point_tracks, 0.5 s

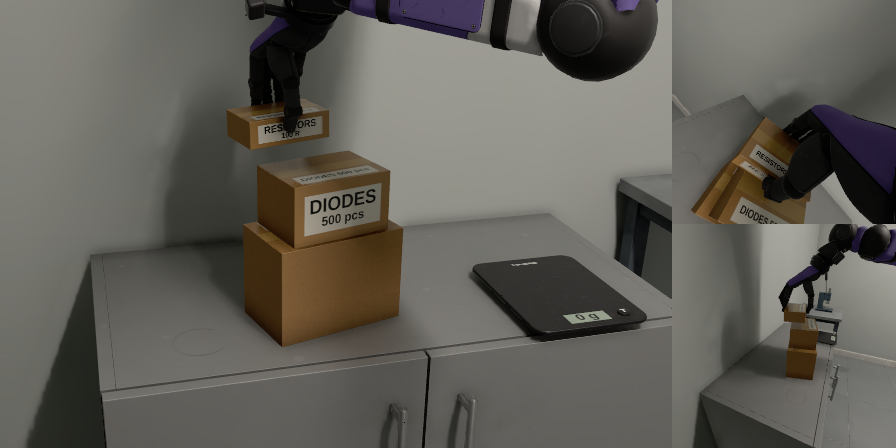R -76 -139 1098, -1 93 37, -51 -33 80, 65, tips 15 8 122, 21 89 123, 4 88 123, -13 88 119, -28 85 106. Camera 559, 2 -93 -37
0: (272.8, 14.8, 1.053)
1: (289.7, 120.2, 1.064)
2: (259.1, 104.8, 1.132)
3: (0.015, 0.008, 0.122)
4: (0.021, 0.089, 0.123)
5: (0.004, 0.088, 0.123)
6: (-0.013, 0.088, 0.119)
7: (-0.028, 0.085, 0.106)

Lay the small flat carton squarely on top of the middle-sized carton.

0: (321.6, 38.6, 1.063)
1: (335.8, 141.1, 1.080)
2: (306.8, 127.6, 1.135)
3: (0.014, 0.027, 0.120)
4: (0.021, 0.079, 0.124)
5: (0.004, 0.083, 0.122)
6: (-0.012, 0.086, 0.119)
7: (-0.028, 0.085, 0.105)
